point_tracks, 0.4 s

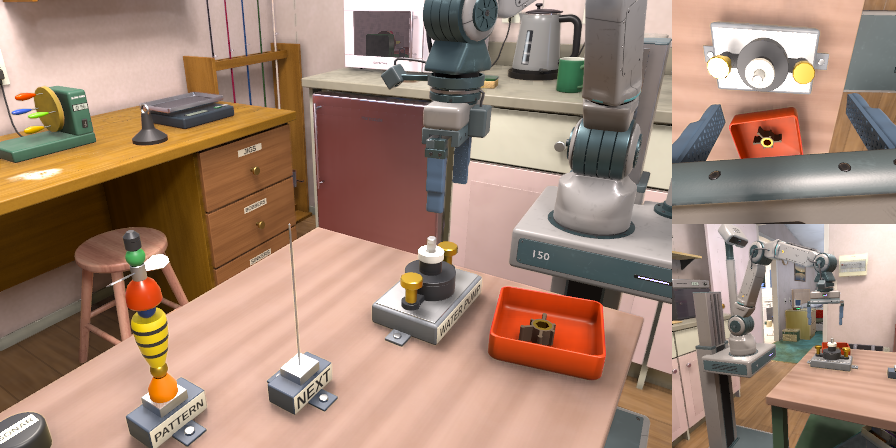R 154 -49 726, 2 91 40, 45 -37 81, 110. Base. Camera 1395, -3 -91 -41
0: (453.5, 98.3, 0.678)
1: (433.1, 203.1, 0.673)
2: (460.2, 173.0, 0.779)
base: (0.000, 0.000, 0.000)

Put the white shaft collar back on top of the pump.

0: (462.5, 93.7, 0.688)
1: (442.5, 197.0, 0.683)
2: (467.9, 168.0, 0.789)
